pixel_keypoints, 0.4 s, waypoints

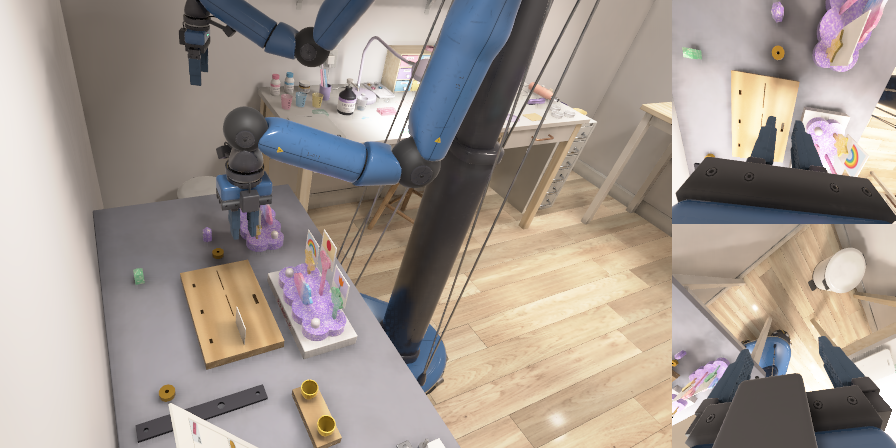R -380 -419 1257, -14 78 61, -5 -62 79, 94. L -186 11 907, -14 77 62, 90 -15 40, 24. Base. Camera 742, 14 -78 -61

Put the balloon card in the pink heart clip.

R362208500 L405552413417618420393626418 B500500500
